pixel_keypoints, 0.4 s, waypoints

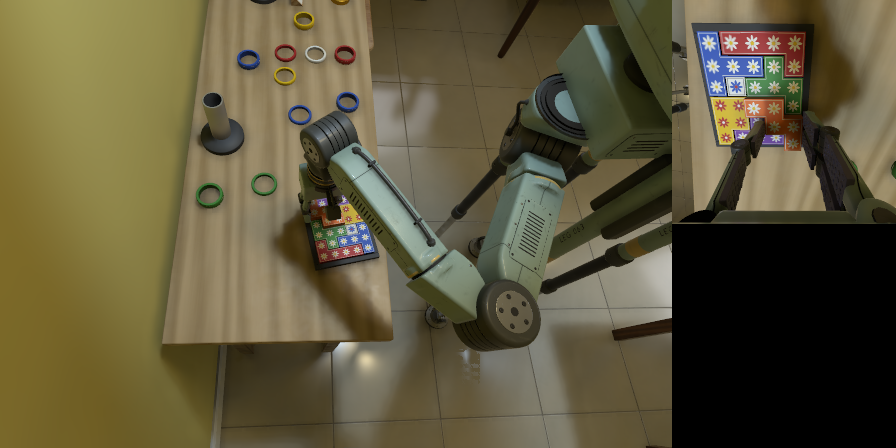R -34 -34 841, -9 39 92, -97 18 -17, 46. Base. Camera 809, 9 -39 -91

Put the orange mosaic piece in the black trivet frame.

R487435511495473508470480510 B500500500
